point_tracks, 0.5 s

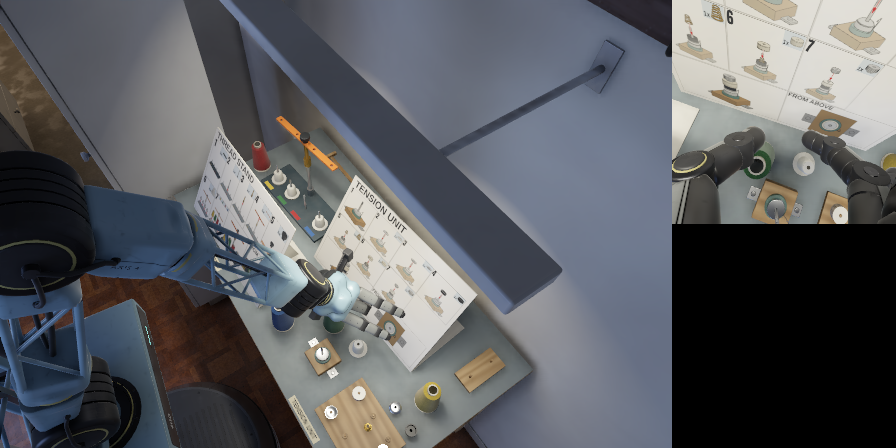R 36 172 1089, 38 20 91, 78 46 -42, 40, tips 0 -33 176, 30 124 157, 0 30 178, -30 122 159. Base. Camera 1982, -2 -55 -83
0: (330.7, 291.9, 0.981)
1: (340.2, 288.4, 1.102)
2: (360.0, 301.4, 1.077)
3: (0.000, -0.033, 0.176)
4: (0.030, 0.124, 0.157)
5: (0.000, 0.030, 0.178)
6: (-0.030, 0.122, 0.159)
base: (0.000, 0.000, 0.000)

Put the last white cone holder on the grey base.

0: (337.5, 335.7, 0.975)
1: (344.6, 326.3, 1.097)
2: (365.3, 339.3, 1.074)
3: (0.000, -0.032, 0.176)
4: (0.030, 0.124, 0.158)
6: (-0.030, 0.125, 0.156)
